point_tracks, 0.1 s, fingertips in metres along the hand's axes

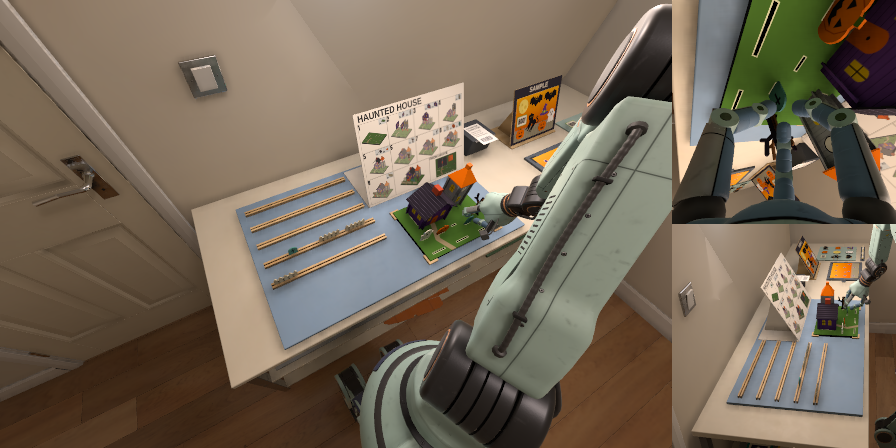R 428 -29 796, -8 11 99, -41 -91 7, 22, tips 0 -19 147, 17 9 147, -17 9 147. Base. Camera 709, 0 -57 -82
0: (501.5, 206.7, 0.677)
1: (476.7, 219.7, 0.795)
2: (470.6, 207.5, 0.798)
3 thumb: (0.000, -0.019, 0.147)
4 index: (0.017, 0.009, 0.147)
5 middle: (-0.017, 0.009, 0.147)
base: (0.000, 0.000, 0.000)

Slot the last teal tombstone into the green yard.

0: (505.8, 204.9, 0.647)
1: (479.4, 218.8, 0.764)
2: (473.1, 206.1, 0.767)
3 thumb: (0.000, -0.018, 0.147)
4 index: (0.017, 0.009, 0.146)
5 middle: (-0.017, 0.009, 0.146)
